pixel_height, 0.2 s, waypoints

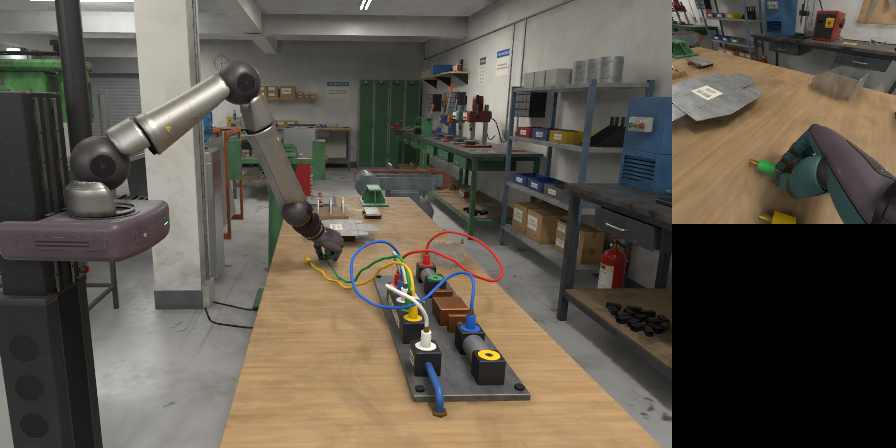R -30 435 1468, -17 84 52, 95 0 31, 0, tips 16 37 125, 16 55 126, 6 43 69, -9 40 61, -21 40 55. Base. Camera 450, 0 22 97, 100 -1 0

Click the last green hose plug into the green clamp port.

R325248037495500498500t500515495i502485494m500500497r500500497l500500498 B500500500
